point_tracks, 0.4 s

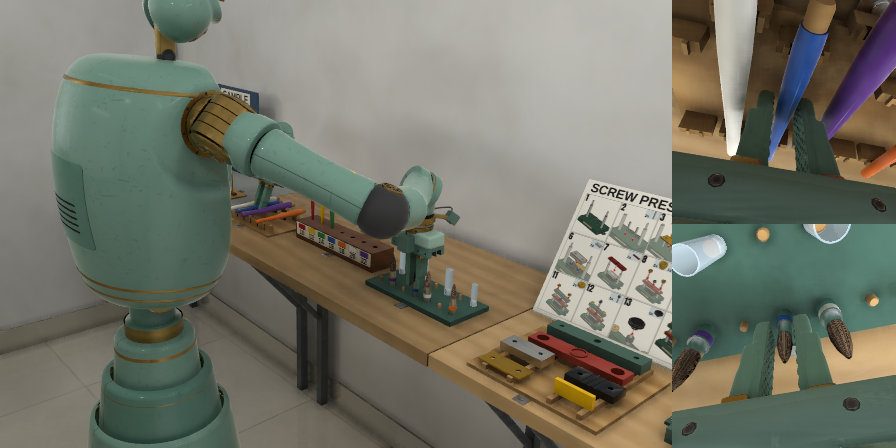R 171 122 1476, -1 94 33, 62 26 -74, 17. L -223 -52 2012, -30 95 9, 62 26 -74, 17. Base. Camera 647, 1 -94 -33
0: (417.2, 227.3, 1.437)
1: (408.4, 277.2, 1.490)
2: (420.6, 282.7, 1.463)
10: (270.8, 165.9, 2.001)
11: (262.2, 206.7, 1.998)
12: (255.3, 203.6, 2.025)
base: (0.000, 0.000, 0.000)

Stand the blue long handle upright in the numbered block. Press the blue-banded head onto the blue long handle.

0: (417.6, 225.6, 1.435)
1: (411.6, 276.9, 1.482)
2: (418.3, 279.9, 1.467)
10: (270.6, 164.5, 2.000)
11: (260.4, 204.6, 2.003)
12: (256.8, 203.0, 2.018)
